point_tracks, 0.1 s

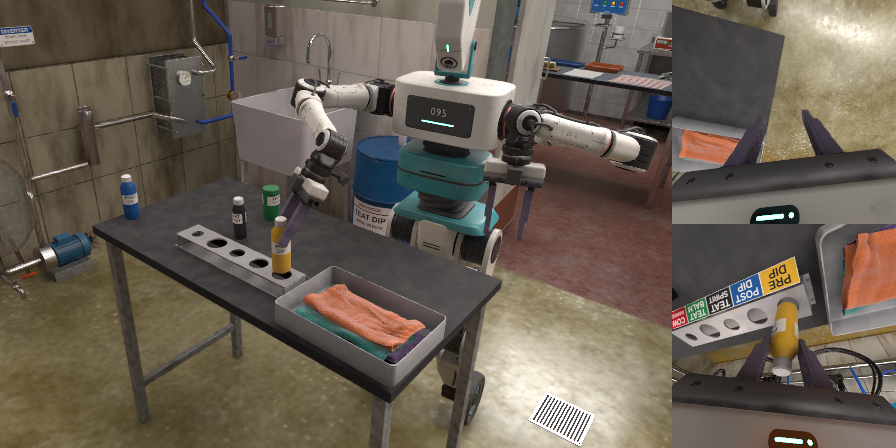R -137 29 1340, -49 85 21, 37 42 -83, 46. L 393 17 1272, -7 94 32, 95 16 -25, 64. Base. Camera 791, 3 -89 -45
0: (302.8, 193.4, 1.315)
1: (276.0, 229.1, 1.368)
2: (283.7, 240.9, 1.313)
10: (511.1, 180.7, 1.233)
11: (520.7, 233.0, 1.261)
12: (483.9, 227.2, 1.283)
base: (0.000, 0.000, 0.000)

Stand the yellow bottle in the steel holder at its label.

0: (303.3, 194.1, 1.316)
1: (276.8, 230.4, 1.366)
2: (283.7, 240.8, 1.317)
10: (511.2, 180.6, 1.233)
11: (520.7, 232.9, 1.261)
12: (483.9, 227.2, 1.283)
